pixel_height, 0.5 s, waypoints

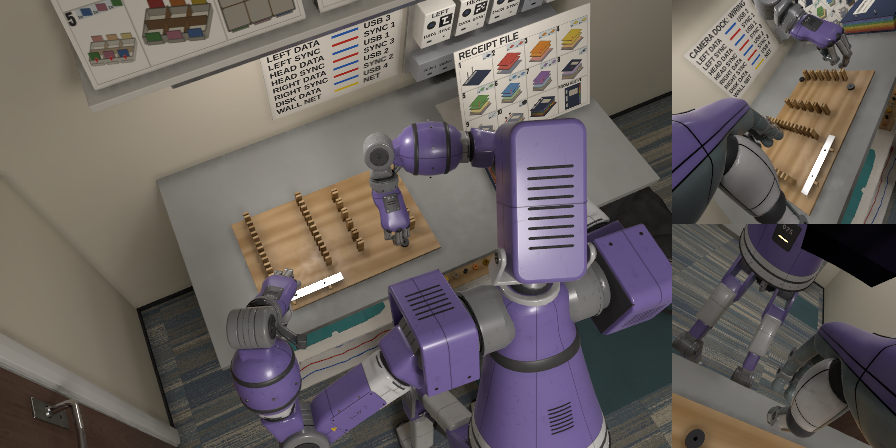R 96 1259 637, -1 100 1, 29 1 -96, 15, tips 15 32 124, 24 62 125, 6 61 125, -10 40 66. L -139 1130 397, 0 100 0, -20 0 -98, 96, tips 15 12 123, 21 -106 124, 4 -106 125, -13 -107 122. Base. Camera 1432, -3 89 46, 100 4 0

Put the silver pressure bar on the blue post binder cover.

R394230173500498499499t500500500i500500500r500500500 L287309301500499500500 B506575529
